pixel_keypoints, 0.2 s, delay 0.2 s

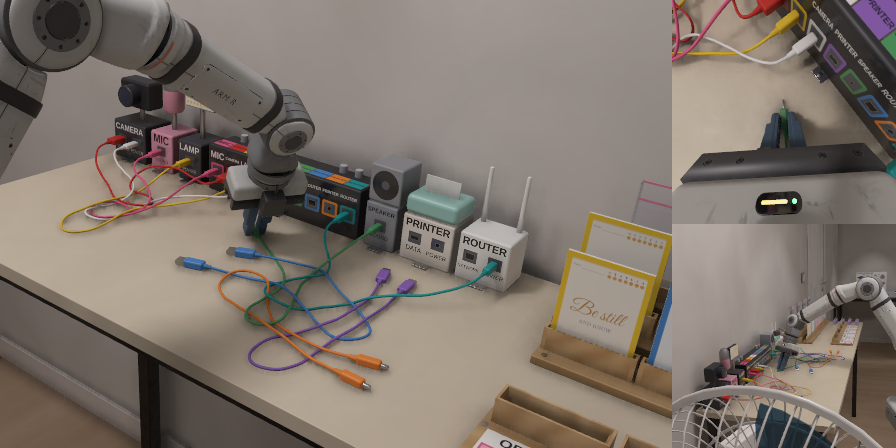R -127 3 1169, -25 62 74, 91 -11 40, 11. Camera 508, 8 -91 -41

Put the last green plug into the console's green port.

R433420498413498501425496497
